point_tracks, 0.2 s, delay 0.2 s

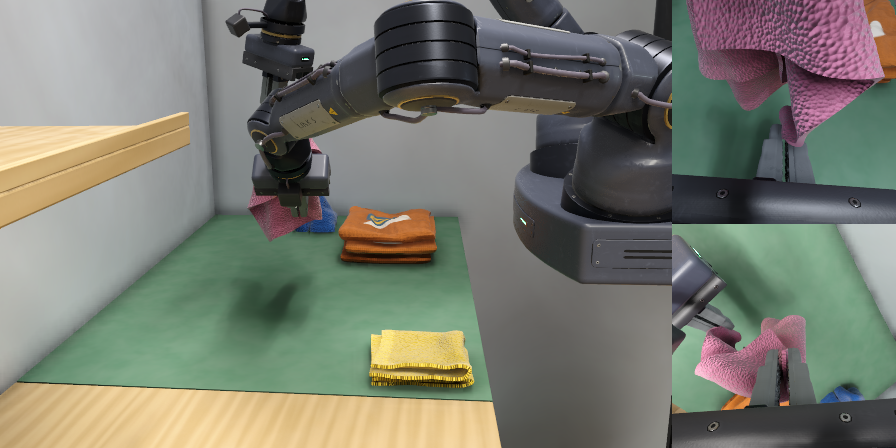R -106 -174 1146, -16 91 39, -75 -37 55, 7. L -59 -25 1138, 7 50 86, 100 1 -9, 3. Base. Camera 1192, -2 -97 -25
0: (279.3, 40.6, 1.098)
1: (275.4, 117.7, 1.138)
2: (263.7, 112.9, 1.153)
10: (288.9, 164.8, 1.035)
11: (305.4, 207.3, 1.137)
12: (291.4, 207.3, 1.139)
base: (0.000, 0.000, 0.000)

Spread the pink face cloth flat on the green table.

0: (280.9, 44.1, 1.112)
1: (277.1, 120.7, 1.147)
2: (264.7, 116.2, 1.162)
10: (281.0, 139.7, 0.997)
11: (297.8, 191.4, 1.094)
12: (284.4, 191.4, 1.096)
